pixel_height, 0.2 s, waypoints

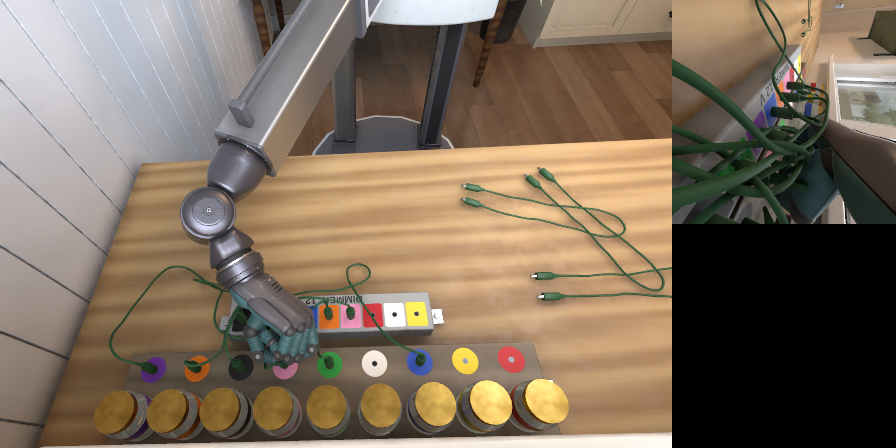R -102 534 121, -12 64 -76, 99 0 -16, 0, tips 16 37 104, 19 57 103, 7 33 70, -8 28 64, -17 31 56. Base. Camera 582, -4 83 56, 100 5 0

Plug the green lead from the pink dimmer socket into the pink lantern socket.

R282368044500500500500t505519485i505481485m500500500r499501499l501500501 B500500500
